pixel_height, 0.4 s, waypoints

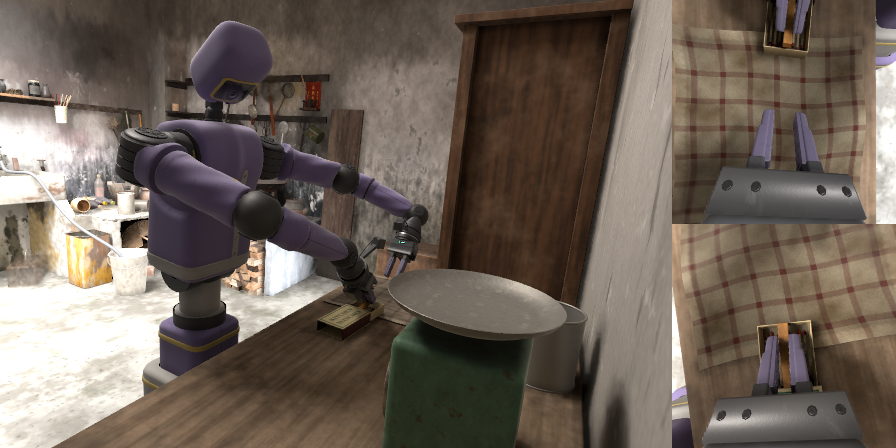R 98 353 906, 40 74 54, 81 0 -58, 10. L 168 323 1007, -36 79 -50, -81 0 59, 20. Camera 396, 1 20 98, 100 -6 0

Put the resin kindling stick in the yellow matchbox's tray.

R365301034487500510498 L392273073500500500500
